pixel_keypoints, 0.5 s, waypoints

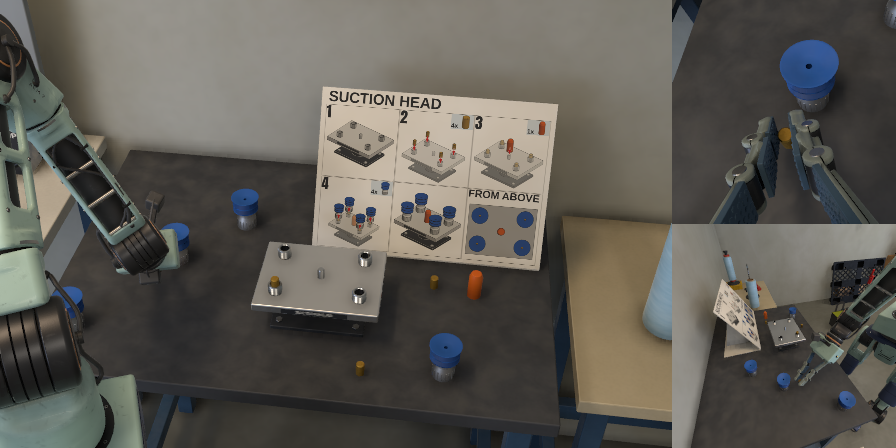R -316 60 1560, -11 10 99, 99 -11 12, 13. Base. Camera 1930, 0 -77 -64

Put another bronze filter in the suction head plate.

R391504468401514473412515469 B500500500
